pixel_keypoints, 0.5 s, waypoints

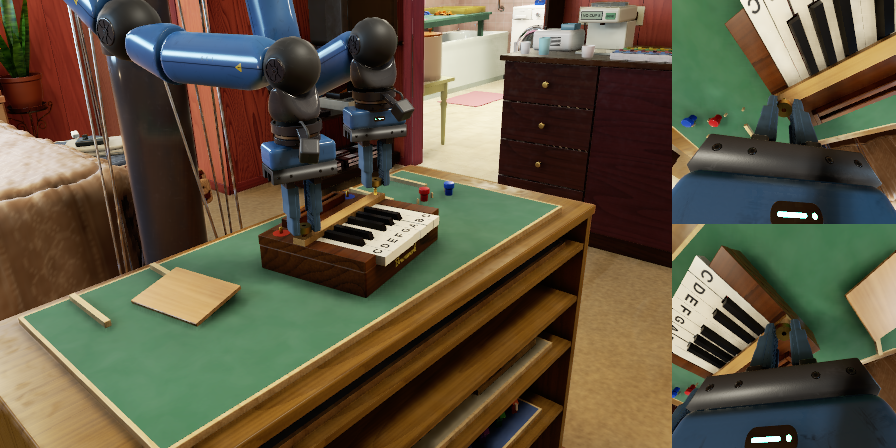R -47 -1 857, 5 92 38, -91 20 -36, 21. L 67 -79 1005, 4 92 38, -96 14 -24, 21. Base. Camera 423, -5 -92 -38

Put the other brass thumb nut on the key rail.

R461378501474495496461499505 L537336505533440507544439502 B500500500
